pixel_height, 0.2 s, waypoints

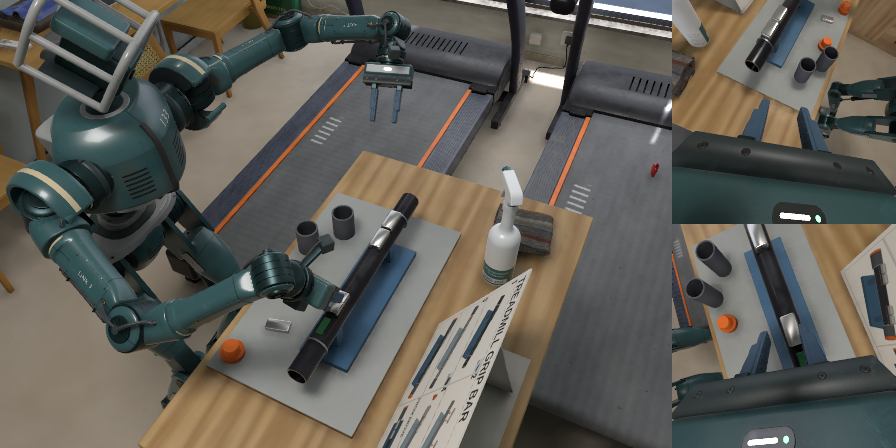R -79 917 703, 35 82 45, 80 0 -61, 40. L 53 865 1167, -16 72 -68, -97 1 24, 40. Base. Camera 1082, -5 72 69, 100 7 0

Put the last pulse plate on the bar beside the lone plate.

R311290158501526500500 L383116218500500500500 B500500500
